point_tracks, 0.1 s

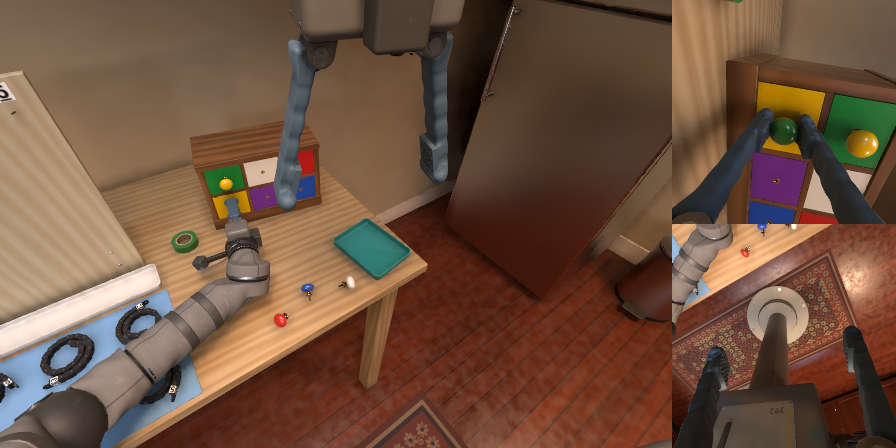R 24 -42 293, 0 71 70, 96 -19 19, 124. L -261 -36 836, -35 -56 75, -2 -79 -61, 25. Camera 1430, 0 -71 -70
0: (372.7, 22.8, 0.209)
1: (281.5, 189.8, 0.279)
2: (435.0, 164.1, 0.307)
10: (238.7, 237.1, 0.747)
11: (230.6, 201.7, 0.823)
12: (234.2, 216.1, 0.850)

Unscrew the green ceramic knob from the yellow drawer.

0: (373.2, 22.8, 0.209)
1: (281.7, 189.9, 0.279)
2: (435.4, 164.2, 0.307)
10: (239.2, 236.8, 0.746)
11: (230.7, 199.4, 0.818)
12: (235.2, 217.9, 0.853)
